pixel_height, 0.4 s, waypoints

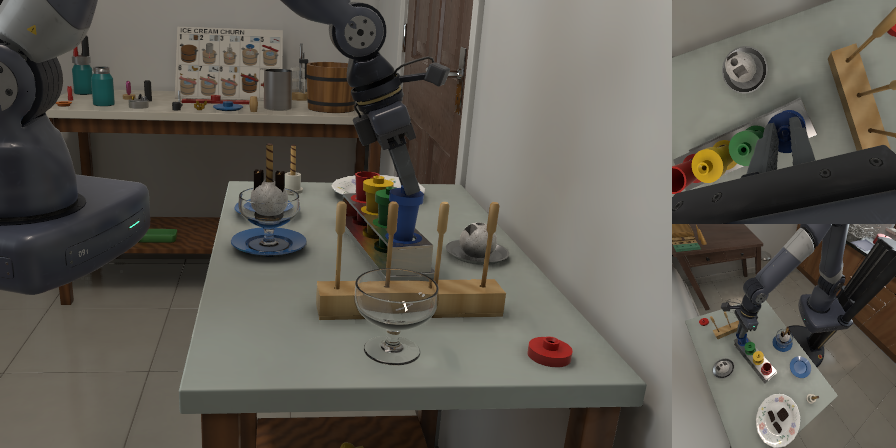R 114 257 928, 38 92 4, 9 0 -100, 17. Camera 395, 1 33 94, 100 -4 0

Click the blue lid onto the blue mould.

R408188127500500500495
